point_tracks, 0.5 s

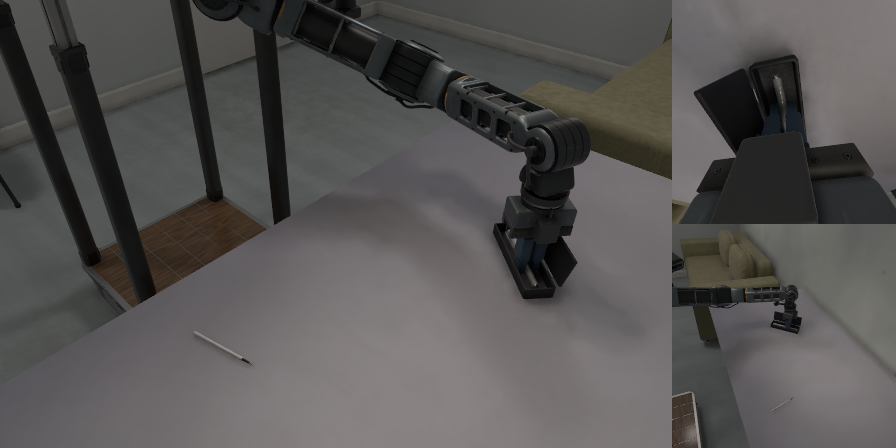R 318 64 932, 2 79 61, -100 5 -4, 10. Camera 648, -2 -79 -62
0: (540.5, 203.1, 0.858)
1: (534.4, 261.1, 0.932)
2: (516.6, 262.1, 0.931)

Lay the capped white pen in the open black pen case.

0: (540.4, 203.2, 0.859)
1: (538.7, 261.0, 0.933)
2: (512.1, 262.5, 0.931)
